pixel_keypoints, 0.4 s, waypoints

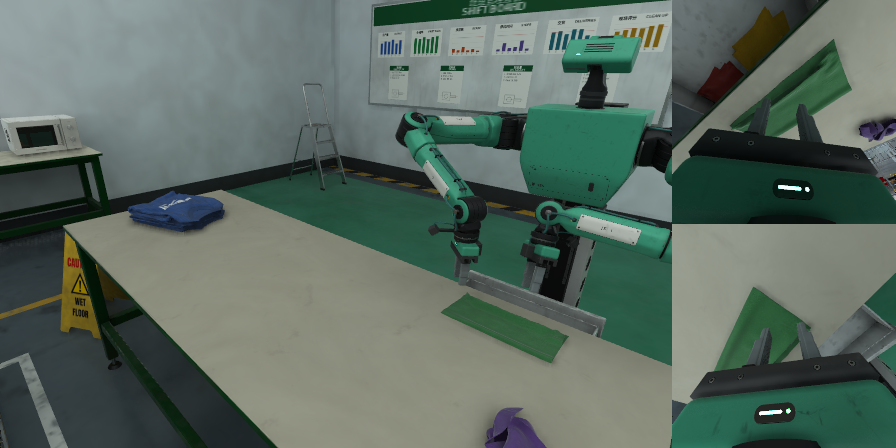R 365 156 1132, -1 93 36, 2 -36 93, 39. L 547 173 1083, -21 97 13, -3 13 -99, 39. Base. Camera 1459, 0 -93 -37

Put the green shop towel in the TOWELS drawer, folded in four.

R618537481623600484609586481 L668528534669592543653582536 B500500500
